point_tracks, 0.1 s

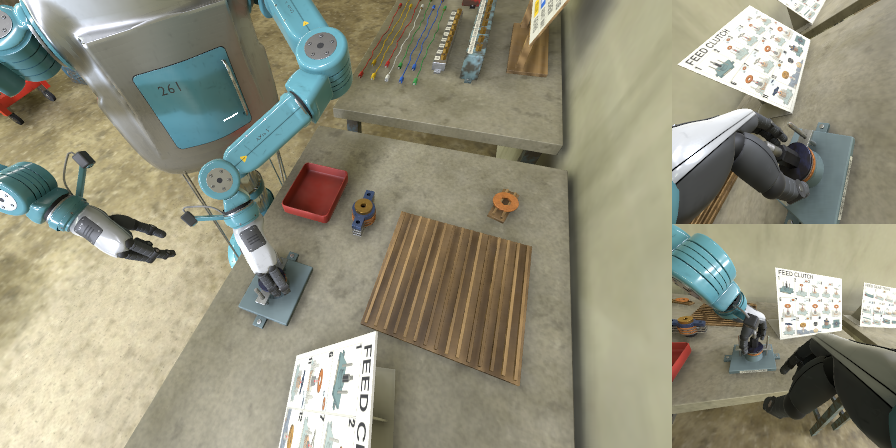R -339 38 595, 48 21 85, 60 63 -50, 26, tips 15 18 124, 15 75 125, 7 44 74. L -137 106 629, 9 56 82, -55 -66 51, 67, tips 15 -7 124, 21 -89 126, 4 -90 125. Base. Camera 638, -9 -55 -83
0: (91.7, 230.8, 0.494)
1: (159.2, 234.8, 0.607)
2: (166.6, 250.3, 0.584)
3: (0.015, 0.018, 0.124)
4: (0.015, 0.075, 0.125)
5: (0.007, 0.044, 0.074)
10: (250.5, 245.1, 0.531)
11: (260.1, 258.8, 0.652)
12: (278.7, 290.0, 0.607)
13: (0.015, -0.007, 0.124)
14: (0.021, -0.089, 0.126)
15: (0.004, -0.090, 0.125)
base: (0.000, 0.000, 0.000)

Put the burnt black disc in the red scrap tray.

0: (91.6, 231.0, 0.493)
1: (159.1, 234.9, 0.607)
2: (166.5, 250.5, 0.584)
10: (252.3, 247.8, 0.539)
11: (261.2, 260.6, 0.660)
12: (280.2, 292.3, 0.615)
13: (0.015, -0.004, 0.124)
15: (0.004, -0.089, 0.125)
